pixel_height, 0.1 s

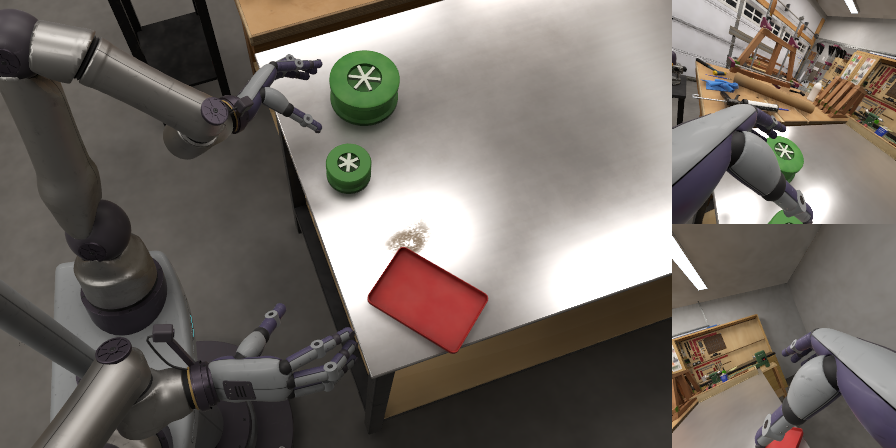R -55 924 275, 62 34 71, 77 -41 -48, 106, tips 16 -12 136, 28 115 137, 6 116 138, -18 116 134. L -64 1032 737, 87 48 6, 4 5 -100, 106, tips 17 12 136, 28 -115 137, 6 -116 138, -18 -116 134. Camera 1222, -2 91 42, 100 2 0

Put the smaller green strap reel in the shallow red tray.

R310325298 L308113172499503518500
